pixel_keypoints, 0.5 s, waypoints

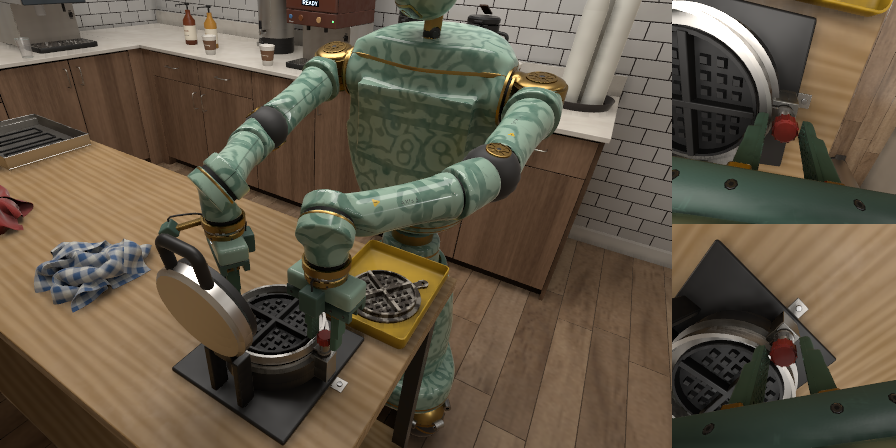R -186 114 755, -4 84 54, -44 -50 75, 33. L -18 176 668, -4 86 52, 83 31 -46, 33. Base. Camera 604, 4 -85 -53

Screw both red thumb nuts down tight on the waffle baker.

R389510499410593527381592473 L489575500501655537472673464 B500500500
